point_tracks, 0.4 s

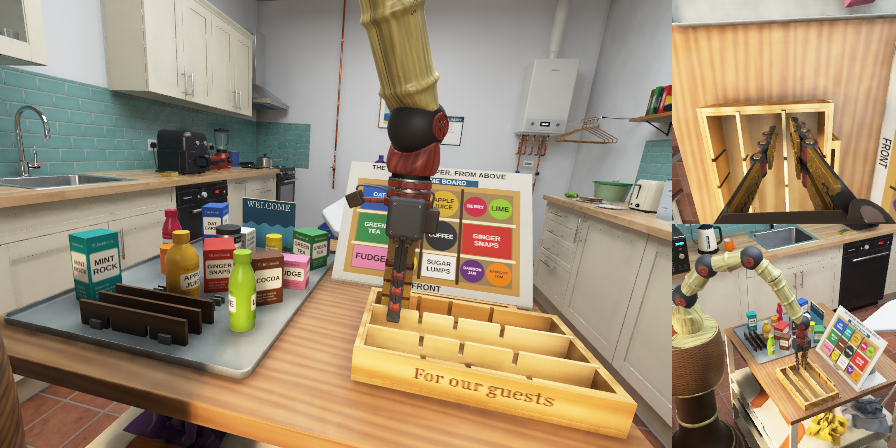R 94 131 514, -7 97 22, 22 -20 95, 20. Base. Camera 288, 7 -97 -22
0: (402.6, 232.5, 0.487)
1: (393.0, 310.2, 0.495)
2: (394.2, 299.2, 0.533)
base: (0.000, 0.000, 0.000)

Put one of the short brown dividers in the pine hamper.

0: (384.9, 198.5, 0.475)
1: (375.3, 278.7, 0.482)
2: (377.9, 269.8, 0.521)
